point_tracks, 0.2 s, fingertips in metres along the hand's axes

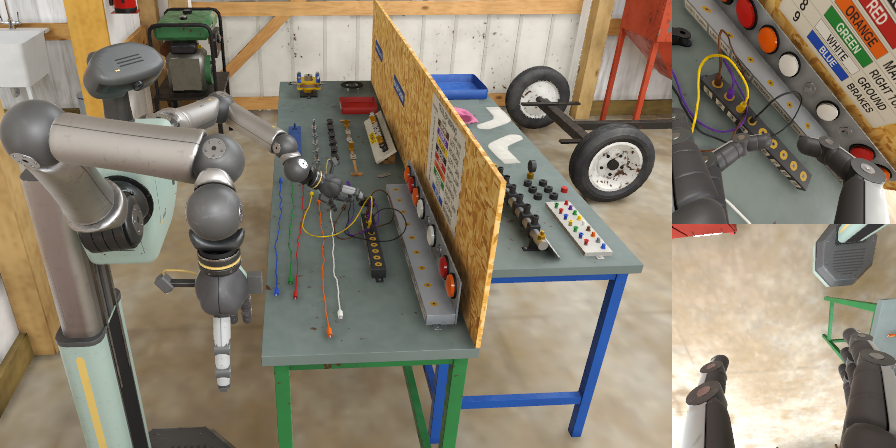R -165 187 930, -1 87 49, -6 -49 87, 126, tips 0 -75 145, 23 74 147, 0 74 147, -23 74 147. L 66 -75 1910, 79 37 49, 55 -9 -83, 25, tips 0 23 129, 23 -103 129, 0 -20 131, -23 -102 129. Base. Camera 1057, 0 -87 -49
0: (220.9, 280.1, 0.870)
1: (222.8, 378.2, 0.866)
2: (232.0, 314.5, 0.993)
3 thumb: (0.000, -0.075, 0.145)
4 index: (0.023, 0.074, 0.147)
5 middle: (0.000, 0.074, 0.147)
6 ring: (-0.023, 0.074, 0.147)
10: (325.6, 183.9, 1.852)
11: (360.0, 198.4, 1.892)
12: (351.7, 200.1, 1.929)
13 thumb: (0.000, 0.023, 0.129)
14 index: (0.023, -0.103, 0.129)
15 middle: (0.000, -0.020, 0.131)
16 ring: (-0.023, -0.102, 0.129)
base: (0.000, 0.000, 0.000)

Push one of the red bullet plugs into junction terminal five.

0: (221.1, 280.2, 0.870)
1: (223.0, 378.3, 0.866)
2: (232.1, 314.7, 0.993)
10: (320.8, 181.8, 1.839)
11: (355.6, 199.0, 1.868)
12: (347.5, 202.4, 1.905)
13 thumb: (0.000, 0.024, 0.129)
14 index: (0.023, -0.103, 0.130)
